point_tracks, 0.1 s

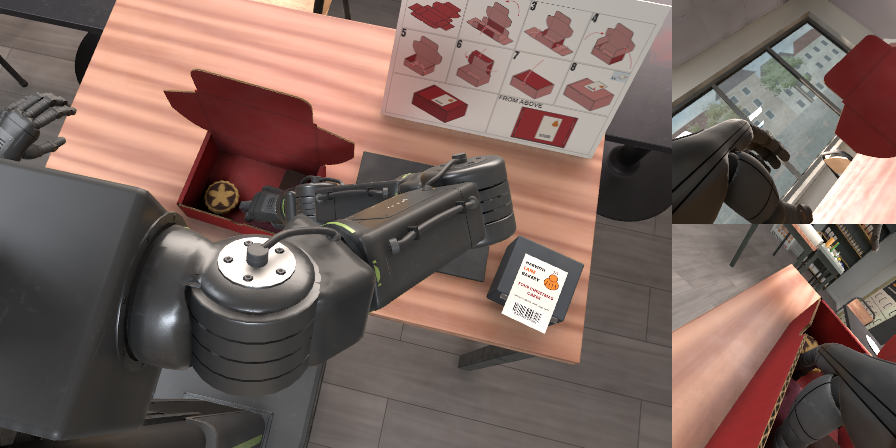R -119 -3 1041, 3 23 97, -95 -29 10, 78, tips 13 -6 105, 20 84 106, 6 85 105, -8 34 52, -18 33 47. L -432 -155 888, 40 -36 84, -46 72 52, 48, tips 13 -9 104, 17 -69 106, 3 -70 105, -10 -70 102, -23 -72 92. Base. Camera 1812, -1 -30 -95
0: (260.7, 204.0, 0.924)
1: (295.7, 228.9, 1.036)
2: (245.9, 213.5, 1.046)
3: (0.013, -0.006, 0.105)
4: (0.020, 0.084, 0.106)
5: (0.006, 0.085, 0.105)
6: (-0.008, 0.034, 0.052)
7: (-0.018, 0.033, 0.047)
10: (-7.1, 142.8, 0.787)
11: (57.8, 141.9, 0.906)
12: (66.7, 107.2, 0.870)
13: (0.013, -0.009, 0.104)
14: (0.017, -0.069, 0.106)
15: (0.003, -0.070, 0.105)
16: (-0.010, -0.070, 0.102)
17: (-0.023, -0.072, 0.092)
base: (0.000, 0.000, 0.000)

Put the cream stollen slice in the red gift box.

0: (260.1, 202.7, 0.918)
1: (295.5, 228.0, 1.030)
2: (245.1, 212.5, 1.039)
3: (0.013, -0.007, 0.105)
5: (0.006, 0.086, 0.105)
6: (-0.008, 0.034, 0.053)
7: (-0.018, 0.033, 0.048)
10: (-7.2, 142.8, 0.787)
11: (57.8, 141.8, 0.906)
12: (66.7, 107.3, 0.870)
13: (0.013, -0.010, 0.105)
15: (0.003, -0.069, 0.105)
16: (-0.010, -0.069, 0.102)
17: (-0.023, -0.071, 0.092)
